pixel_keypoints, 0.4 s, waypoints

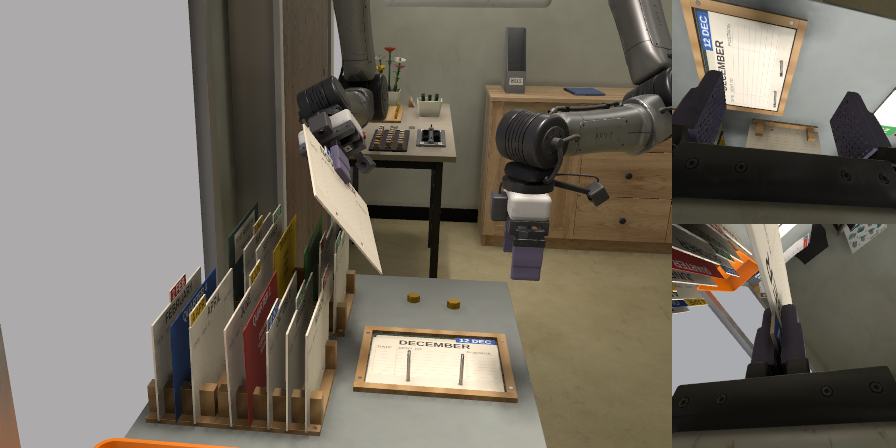R 3 -79 1113, 13 73 -67, 88 -40 -27, 2. L 265 47 1027, 0 94 33, -12 32 -94, 94. Camera 593, 0 -95 -32

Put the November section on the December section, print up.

R535452535542519523549508522 L690427500
